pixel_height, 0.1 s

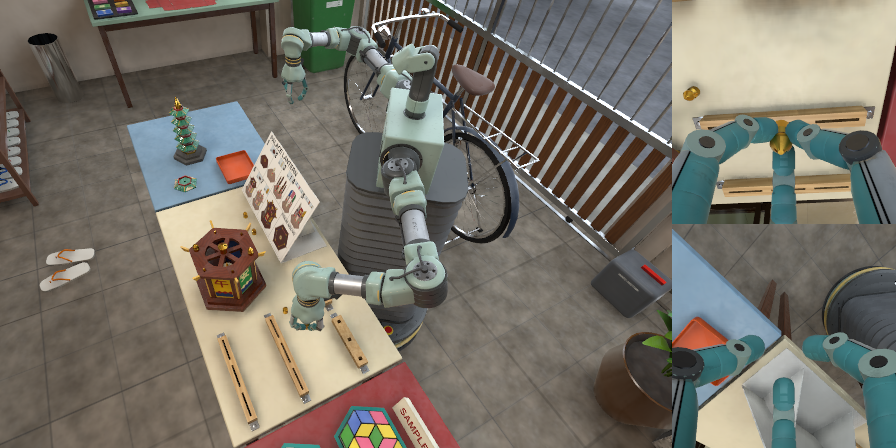R -113 935 1486, 0 100 0, 70 0 -71, 34, tips 0 -25 146, 21 12 147, -22 12 146. L -10 1077 539, 0 100 0, 81 0 -59, 9, tips 0 10 146, 12 -7 146, -11 -7 146. Base. Camera 1241, 5 76 65, 100 -7 0

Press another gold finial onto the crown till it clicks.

R293097305500500500501i500500500m500500500 L291311199500500500491t500485491i480512488m519511487 B500500500
